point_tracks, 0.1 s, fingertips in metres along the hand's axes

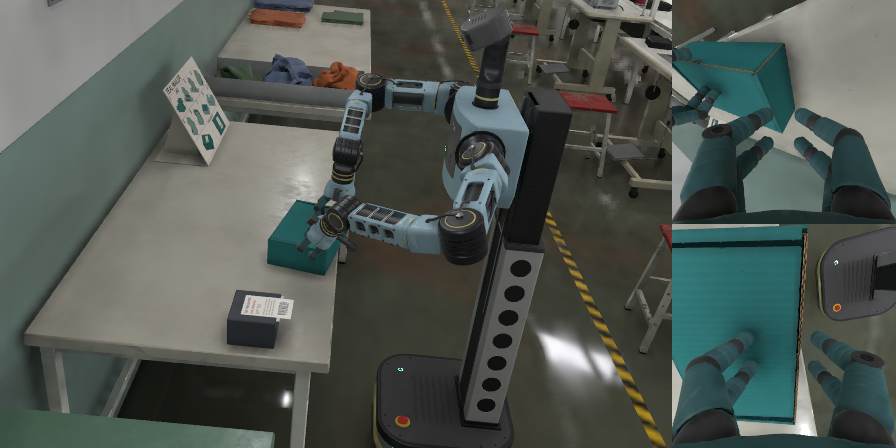R -4 -6 1944, -15 86 50, 96 25 -14, 58, tips 19 -39 132, 19 36 131, -19 36 131, -19 -39 132. L -68 51 1762, -40 34 85, -44 74 -51, 21, tips 18 19 131, 19 -19 131, -19 -20 131, -19 19 131. Base. Camera 1807, 8 -87 -48
0: (340.1, 183.3, 1.884)
1: (320.5, 217.3, 1.950)
2: (347.0, 224.1, 1.938)
3 thumb: (0.019, -0.039, 0.132)
4 index: (0.019, 0.036, 0.131)
5 middle: (-0.019, 0.036, 0.131)
6 ring: (-0.019, -0.039, 0.132)
10: (327.0, 227.1, 1.660)
11: (305.0, 248.9, 1.751)
12: (312.4, 236.7, 1.772)
13 thumb: (0.018, 0.019, 0.131)
14 index: (0.019, -0.019, 0.131)
15 middle: (-0.019, -0.020, 0.131)
16 ring: (-0.019, 0.019, 0.131)
base: (0.000, 0.000, 0.000)

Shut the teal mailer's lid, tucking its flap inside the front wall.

0: (350.2, 183.8, 1.898)
1: (323.7, 212.9, 1.961)
2: (348.3, 223.8, 1.958)
3 thumb: (0.019, -0.037, 0.131)
6 ring: (-0.019, -0.037, 0.131)
10: (327.5, 226.7, 1.660)
11: (305.4, 248.5, 1.751)
12: (312.8, 236.3, 1.772)
15 middle: (-0.019, -0.019, 0.131)
16 ring: (-0.019, 0.020, 0.131)
